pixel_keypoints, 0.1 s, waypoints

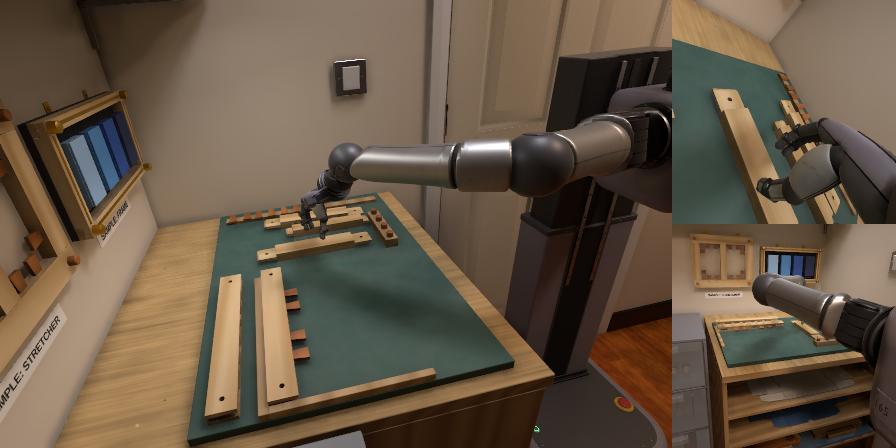R -45 12 804, 2 87 49, -61 -38 70, 39, tips 13 14 104, 20 65 106, 5 65 105, -8 34 56. Base. Camera 449, -8 -88 -46

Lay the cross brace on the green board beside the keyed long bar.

R484410604491489591486474597t500500500i500500500m500499500r500500498 B500500500
